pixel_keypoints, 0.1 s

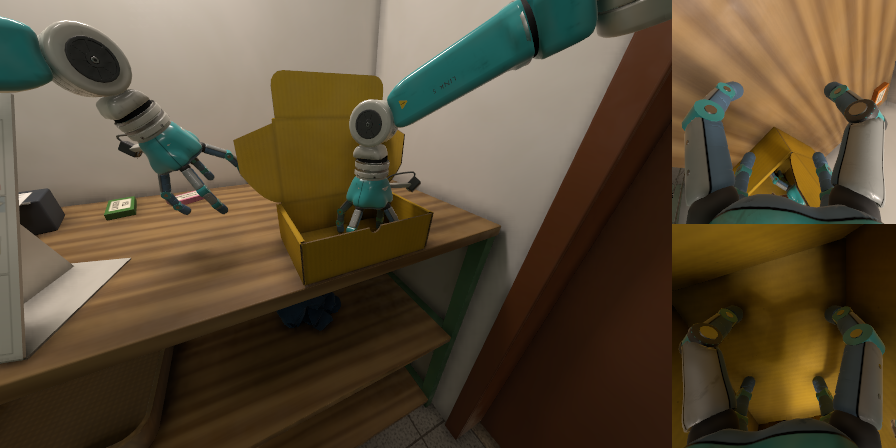R 63 25 464, 0 89 46, -56 38 -73, 110, tips 0 -62 123, 62 0 123, 0 62 123, -62 0 123. L -229 -64 424, 28 57 77, -53 -58 62, 110, tips 0 62 123, 62 0 123, 0 -62 123, -62 0 123. Base. Head -16 28. Camera 1102, 0 -88 -47

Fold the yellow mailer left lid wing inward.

R535437506542503505513543506t500500500i494500502m500500500r501500500 L332364483379428483395476491i501500501m500500500r500500500 B500500500
